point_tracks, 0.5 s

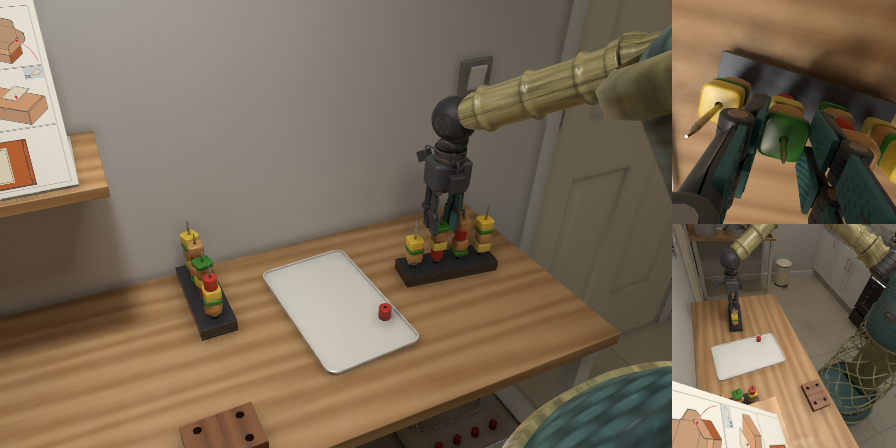R 221 -7 1242, -1 83 56, 96 -15 25, 32. Base. Camera 814, 1 -83 -55
0: (446.7, 169.7, 1.175)
1: (428.6, 221.8, 1.235)
2: (451.2, 218.0, 1.248)
base: (0.000, 0.000, 0.000)

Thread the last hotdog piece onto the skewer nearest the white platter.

0: (447.5, 165.2, 1.170)
1: (427.9, 218.0, 1.229)
2: (453.3, 213.9, 1.244)
